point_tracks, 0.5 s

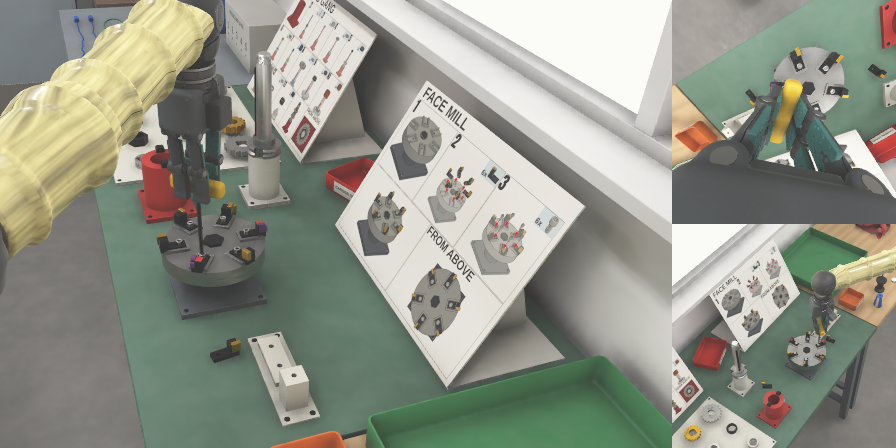R -188 -55 968, -5 84 54, 36 -48 80, 17. Camera 700, 5 -84 -54
0: (190.9, 99.5, 0.904)
1: (189.0, 188.6, 0.954)
2: (203.0, 176.7, 0.983)

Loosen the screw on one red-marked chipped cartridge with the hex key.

0: (191.4, 99.3, 0.905)
1: (189.1, 182.3, 0.968)
2: (204.1, 181.9, 0.971)
